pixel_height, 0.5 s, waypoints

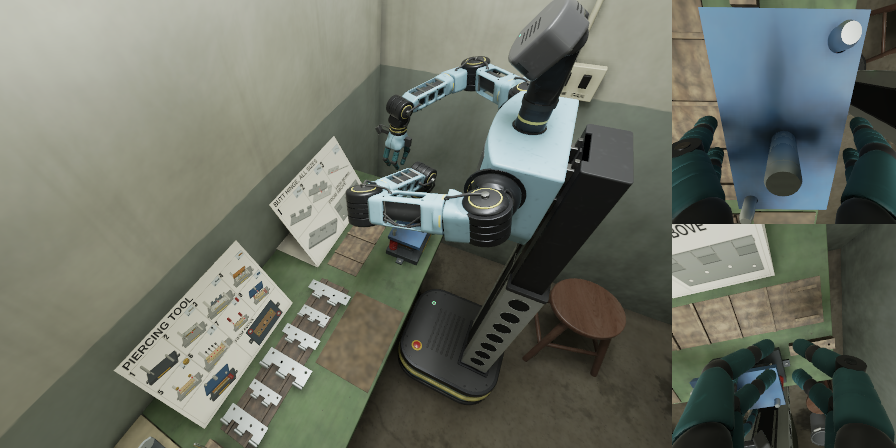R 164 782 971, 0 100 0, 65 0 76, 18, tips 18 -17 131, 19 17 131, -19 17 131, -19 -16 131. L 216 902 777, 0 100 -1, 87 0 -50, 112, tips 18 73 127, 19 -74 127, -19 -74 127, -19 73 127. Base. Camera 1002, -6 75 66, 100 8 0

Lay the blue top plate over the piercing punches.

R395161221500500500500t500500500i500500500m500500500r500500500 L414212168502500500500t500500500i500500500m500500500r500500500 B500500500
